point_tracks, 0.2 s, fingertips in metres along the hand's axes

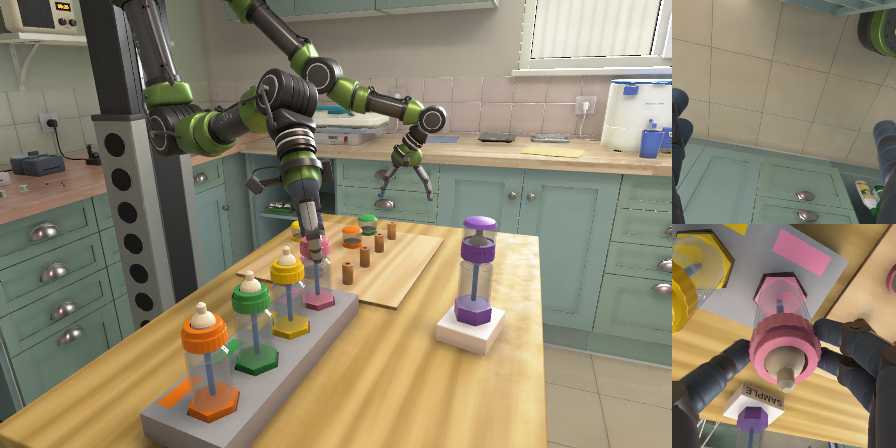R -33 34 707, 16 92 37, -11 -36 93, 41, tips 0 -30 145, 12 29 147, -12 28 147. L 211 -91 1346, 2 94 33, -96 -7 26, 126, tips 0 75 145, 12 -74 147, -12 -74 147. Base. Camera 1262, -2 -94 -33
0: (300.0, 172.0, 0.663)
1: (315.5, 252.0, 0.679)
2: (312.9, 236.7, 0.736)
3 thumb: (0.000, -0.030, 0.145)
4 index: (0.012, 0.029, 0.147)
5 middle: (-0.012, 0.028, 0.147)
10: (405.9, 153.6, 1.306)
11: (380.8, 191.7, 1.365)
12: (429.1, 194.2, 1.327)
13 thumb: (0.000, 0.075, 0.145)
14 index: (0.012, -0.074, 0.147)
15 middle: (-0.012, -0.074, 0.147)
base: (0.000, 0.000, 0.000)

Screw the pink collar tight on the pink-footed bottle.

0: (300.6, 171.6, 0.673)
1: (306.2, 250.5, 0.689)
2: (320.9, 240.3, 0.726)
3 thumb: (0.000, -0.016, 0.141)
4 index: (0.012, 0.018, 0.144)
5 middle: (-0.012, 0.018, 0.144)
10: (406.0, 153.7, 1.306)
11: (380.9, 191.7, 1.365)
12: (429.2, 194.2, 1.327)
